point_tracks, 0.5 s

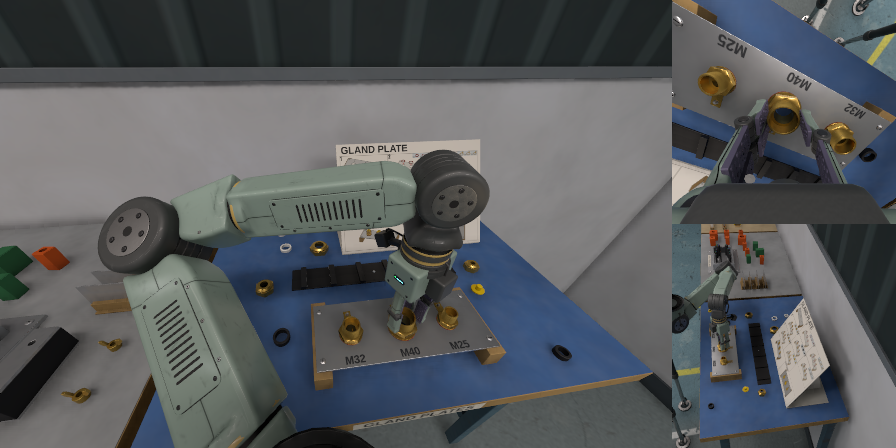R 121 159 393, 0 81 58, -83 33 -45, 38. Base. Camera 1323, 0 -81 -58
0: (418.5, 266.0, 0.323)
1: (414.9, 305.5, 0.406)
2: (392.0, 322.6, 0.380)
base: (0.000, 0.000, 0.000)

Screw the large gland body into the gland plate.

0: (418.9, 266.2, 0.324)
1: (418.2, 320.7, 0.383)
2: (390.9, 307.8, 0.404)
